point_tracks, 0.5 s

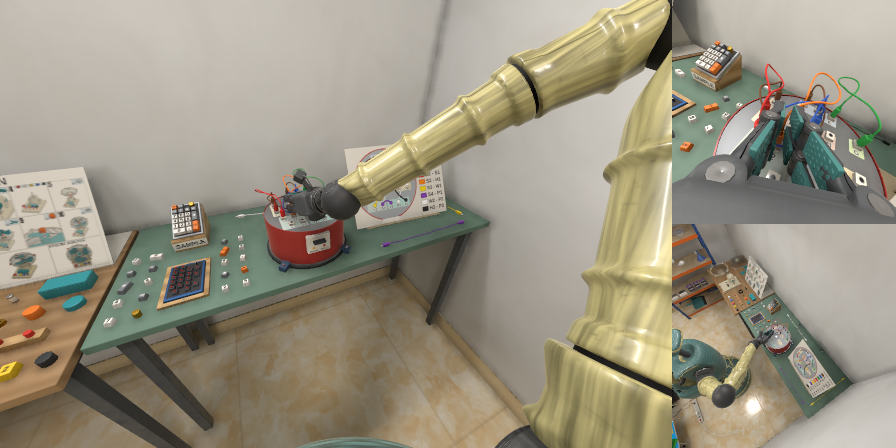R -128 -65 659, -60 -6 80, 75 -37 54, 10. Base. Head -18 34. Camera 496, 0 -83 -56
0: (312.9, 200.1, 0.563)
1: (287.1, 202.6, 0.650)
2: (295.8, 199.4, 0.667)
base: (0.000, 0.000, 0.000)
head: (-0.313, 0.593)

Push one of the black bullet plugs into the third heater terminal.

0: (313.1, 200.1, 0.563)
1: (286.2, 202.9, 0.648)
2: (297.0, 199.0, 0.668)
